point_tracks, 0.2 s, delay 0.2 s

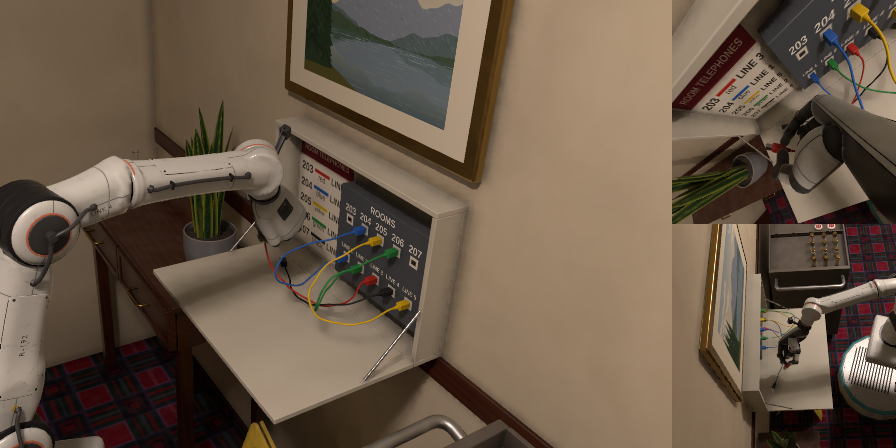R -161 -30 1484, -48 3 88, 70 62 36, 0, tips 24 49 154, 27 78 157, 9 64 89, -14 61 80, -31 59 72. Base. Camera 821, 7 -89 -44
0: (285.1, 207.1, 1.378)
1: (259.7, 206.8, 1.480)
2: (266.5, 212.5, 1.487)
3: (0.024, 0.049, 0.154)
4: (0.027, 0.078, 0.157)
5: (0.009, 0.064, 0.089)
6: (-0.014, 0.061, 0.080)
7: (-0.031, 0.059, 0.072)
base: (0.000, 0.000, 0.000)

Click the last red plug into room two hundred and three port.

0: (292.4, 212.1, 1.349)
1: (269.4, 202.4, 1.453)
2: (274.3, 209.6, 1.460)
3: (0.028, 0.067, 0.145)
4: (0.030, 0.059, 0.145)
5: (0.009, 0.063, 0.089)
6: (-0.015, 0.061, 0.079)
7: (-0.030, 0.059, 0.073)
